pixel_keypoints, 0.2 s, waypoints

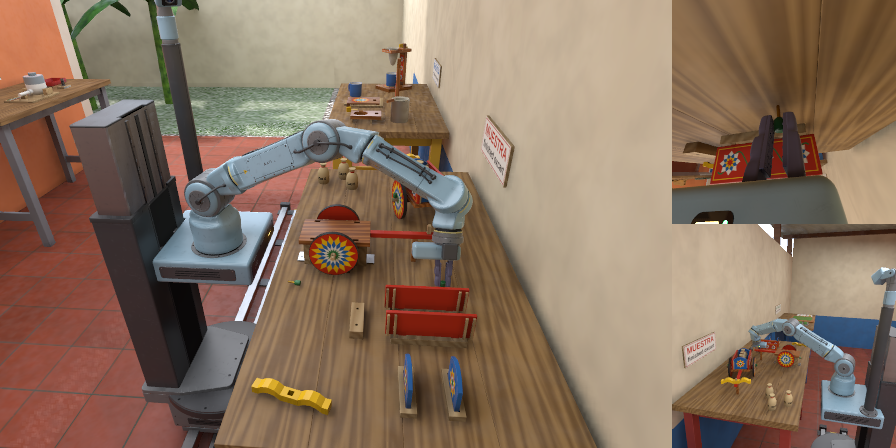R 252 132 987, -2 99 14, 100 3 -8, 11. Base. Camera 637, -1 -87 -50

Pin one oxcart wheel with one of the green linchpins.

R611503496604580496613580497
